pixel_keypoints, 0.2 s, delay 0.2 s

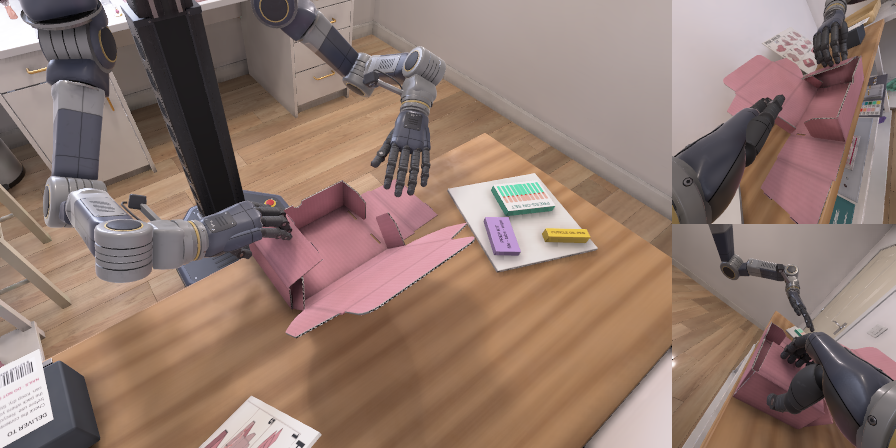R -133 26 690, 32 38 87, 73 -68 2, 60, tips 15 9 125, 21 84 125, 4 84 125, -13 85 122, -27 87 109. L 114 -95 805, -18 85 50, 13 -49 86, 29, tips 56 -104 74, 27 -143 96, 5 -153 102, -18 -145 97, -40 -123 85. Base. Camera 639, 2 -63 -77

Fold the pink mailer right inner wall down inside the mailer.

R387480501410542501441501501t500501500i500500500m500498500r500500500l500500500 L572387496540457483541470471t500501500i500500500m500500500r500500500l500500500 B500500500
